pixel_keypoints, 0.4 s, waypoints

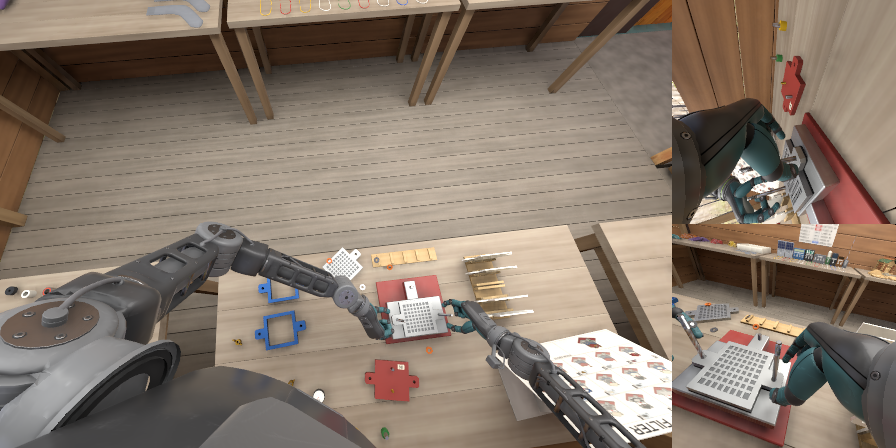R 363 296 780, -43 33 84, -10 -94 32, 30, tips 15 16 124, 15 78 125, 7 44 72, -10 41 64. L 171 319 782, 77 12 63, -11 -94 32, 29, tips 15 -16 124, 15 -77 125, 6 -43 73, -10 -40 64. Base. Camera 923, 0 -33 -94

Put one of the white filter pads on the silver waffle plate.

R683635307638648335634624334t500501500i500500500m500499503r500500502 L520660301t500499500i500500500m500500501r500500501 B500500500
